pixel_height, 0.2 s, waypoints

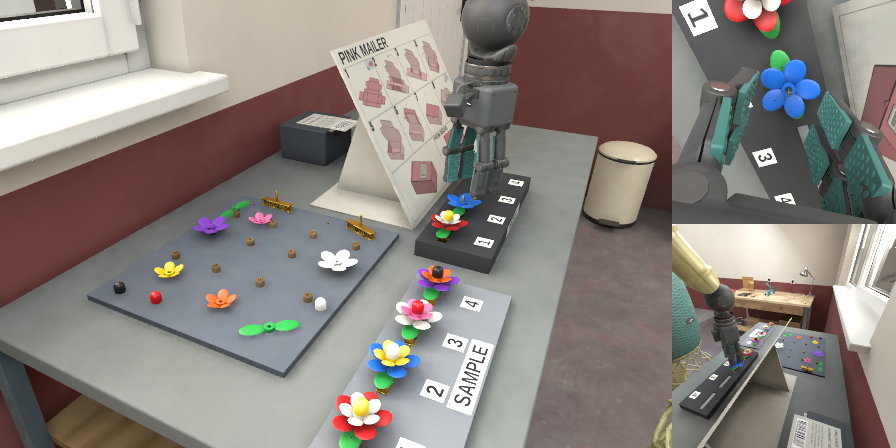R 213 317 743, 0 100 0, -46 0 89, 51. Base. Camera 404, 0 48 88, 100 -1 0

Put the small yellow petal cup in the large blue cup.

R459170104500488499500 B500500500
